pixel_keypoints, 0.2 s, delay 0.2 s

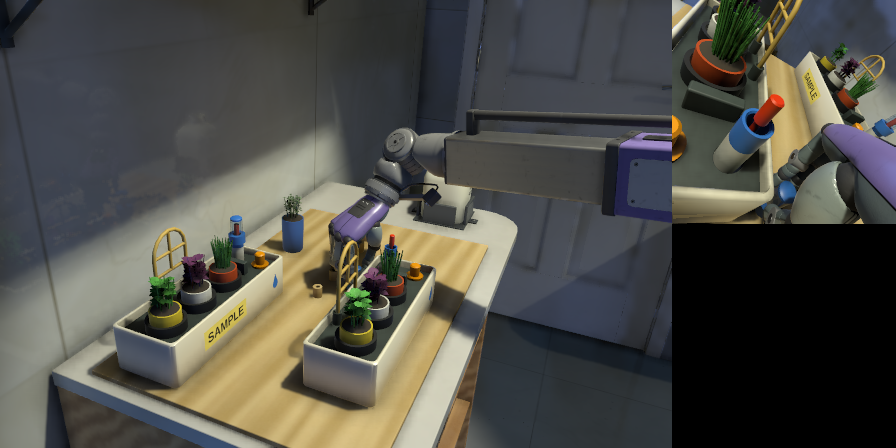R 34 87 982, -3 91 41, -81 21 -54, 15, tips 15 31 122, 24 62 123, 6 61 123, -8 32 79, -18 32 71. Camera 519, 3 -91 -41

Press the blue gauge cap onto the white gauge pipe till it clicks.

R522478500523569496515574504t501514496i499494499m500496498r500499496l502499496
